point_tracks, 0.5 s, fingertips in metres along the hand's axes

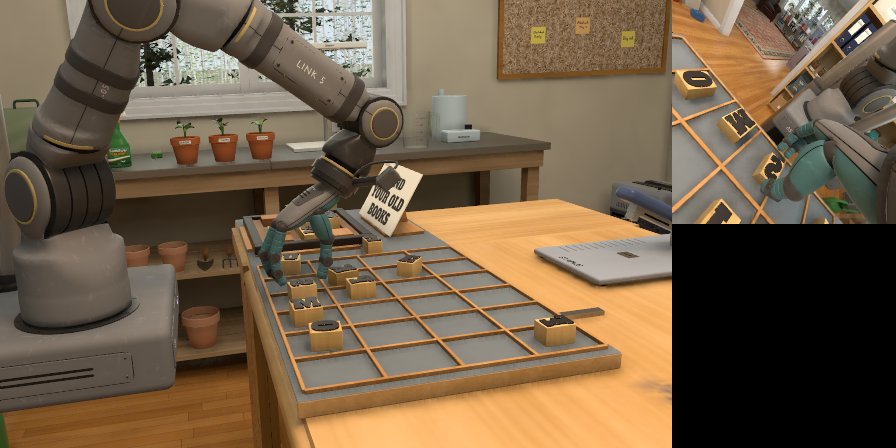R -44 63 790, 3 97 23, -95 10 -29, 41, tips 12 13 104, 18 66 105, 4 66 105. Base. Camera 297, -4 -97 -23
0: (295.8, 179.6, 0.762)
1: (323.1, 269.3, 0.798)
2: (277.0, 275.3, 0.781)
3 thumb: (0.012, 0.013, 0.104)
4 index: (0.018, 0.066, 0.105)
5 middle: (0.004, 0.066, 0.105)
base: (0.000, 0.000, 0.000)

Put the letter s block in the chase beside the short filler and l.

0: (295.5, 190.1, 0.764)
1: (323.8, 278.5, 0.802)
2: (277.3, 285.2, 0.784)
3 thumb: (0.012, 0.012, 0.104)
4 index: (0.018, 0.067, 0.105)
5 middle: (0.004, 0.067, 0.105)
